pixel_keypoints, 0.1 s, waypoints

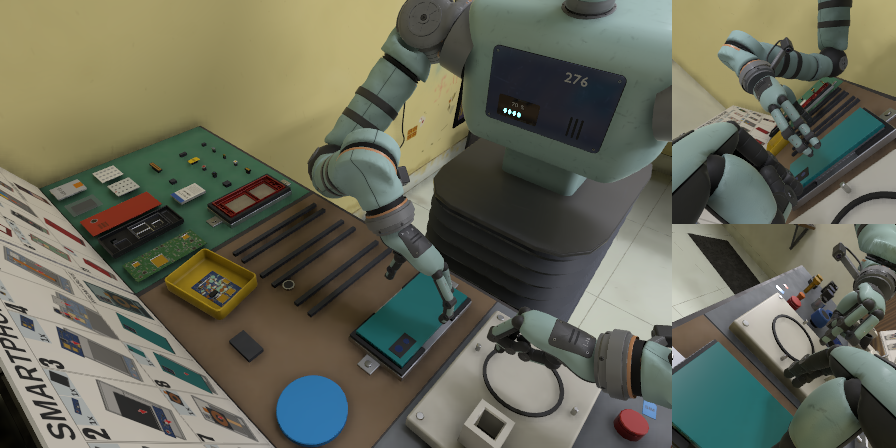R 116 98 621, -1 76 65, 71 46 -53, 81, tips 13 -11 103, 18 89 104, 3 90 105. L 203 153 531, -35 50 80, 75 66 -9, 0, tips 18 -37 67, 15 -40 105, 5 -37 62. Base. Camera 537, 1 -77 -64

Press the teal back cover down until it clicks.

R543451546514523543560577536i500499500m500500500 L734631509665688507653671507t500500500i500500500m500500500 B500500500
